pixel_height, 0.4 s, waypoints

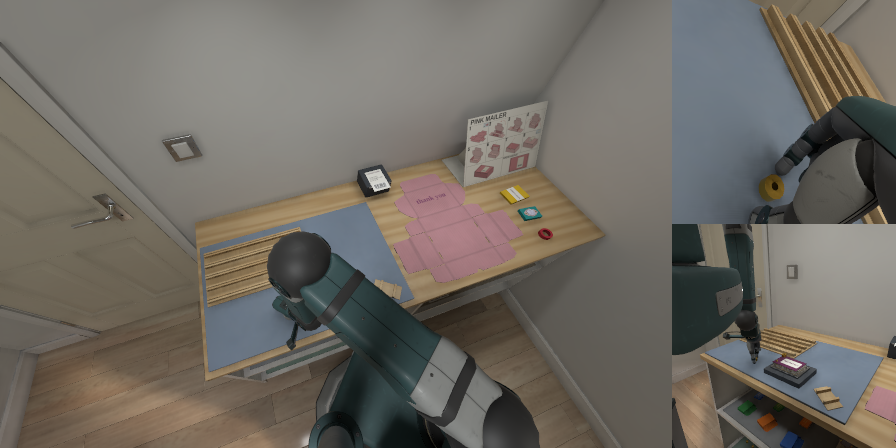R -166 931 234, 1 100 2, -81 0 59, 20, tips 15 22 124, 15 71 125, 6 44 74. Base. Head 26 57. Camera 955, 0 84 54, 100 0 0

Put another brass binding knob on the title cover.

R287312023500500500493t500505500i500495500m500500501 B500500500 E499500
